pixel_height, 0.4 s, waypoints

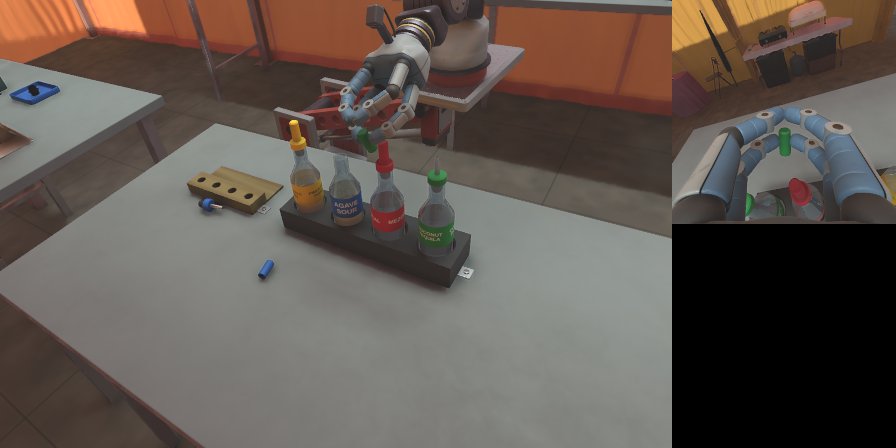R -4 314 555, -51 35 -78, -76 24 60, 0, tips 18 -6 146, 18 7 146, -18 14 147, -18 -13 147. Base. Camera 582, -9 66 75, 99 13 0

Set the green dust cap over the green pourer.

R419116275490495531500t500502499i500496499m500495498r500505499 B500500500
